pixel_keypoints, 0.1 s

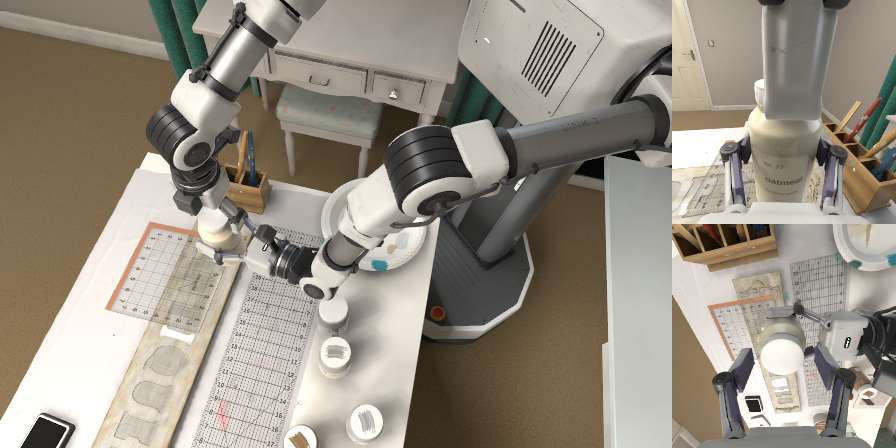R -207 -12 810, -3 46 89, 93 35 -15, 76. L -223 11 868, -92 -37 17, 40 -81 43, 66. Camera 961, 3 -46 -89

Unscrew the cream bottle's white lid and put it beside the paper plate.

R363430500364480496394496503 L436545499389483497367533502
